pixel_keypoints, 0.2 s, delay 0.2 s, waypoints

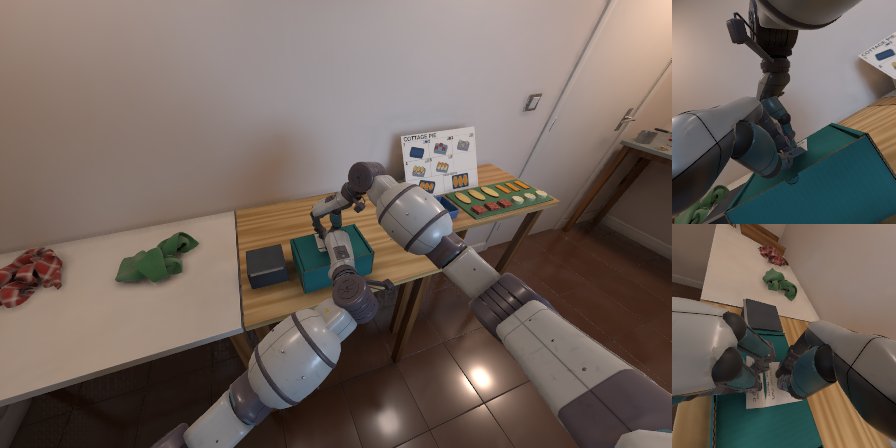R -29 39 837, 1 79 62, -97 -15 21, 0, tips 20 51 152, 30 63 154, 6 62 153. L -8 75 784, -21 12 97, 22 97 -7, 0, tips 22 -46 153, 30 -63 155, 6 -65 154. Base. Head -7 39. Camera 681, 0 -78 -63

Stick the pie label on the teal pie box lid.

R490475510495521507486518510t502510496i500493497m500498499 L505532500497539500496530500t500501500i500500501 B501500500 E499500
